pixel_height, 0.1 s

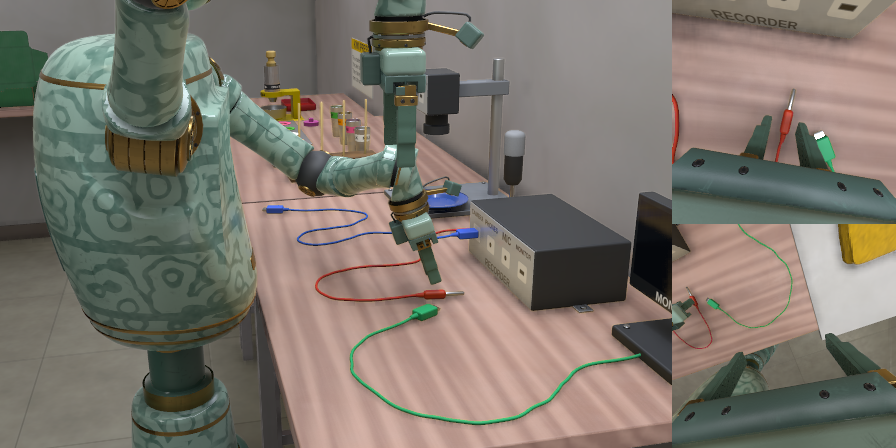R 73 222 956, 0 100 0, 7 0 -100, 110. L 162 541 1323, 31 95 3, 8 0 -100, 35. Base. Camera 591, -1 32 95, 100 2 0

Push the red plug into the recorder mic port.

R398144370 L430273048500501500500 B500500500
